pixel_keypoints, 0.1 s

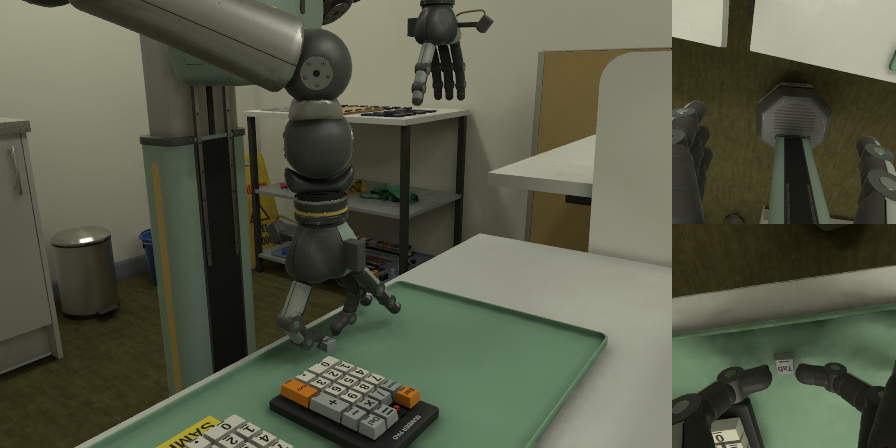R -11 136 666, 3 96 28, 68 -23 70, 18, tips 0 -19 129, 23 101 131, 0 17 131, -23 103 129. L 179 -235 1014, 2 96 27, -53 24 -81, 126, tips 0 76 145, 23 -74 147, 0 -74 147, -23 -74 147. Base. Camera 327, -2 -96 -27

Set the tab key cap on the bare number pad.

R486526499478679497502659502t500500501i500503497m500500500r500500500 L599200500581308500612302500 B500500500
